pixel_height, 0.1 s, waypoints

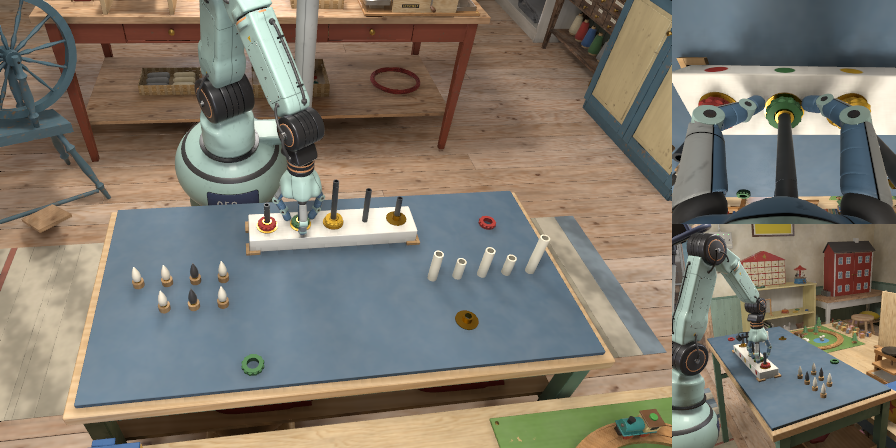R -31 845 896, 1 100 0, 93 -2 -35, 48, tips 0 -33 146, 28 16 146, -27 16 146. Base. Camera 913, 4 69 72, 100 -6 0

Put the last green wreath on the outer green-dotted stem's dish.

R299219068500501500507t500498500i503501500m496502500 B500500500
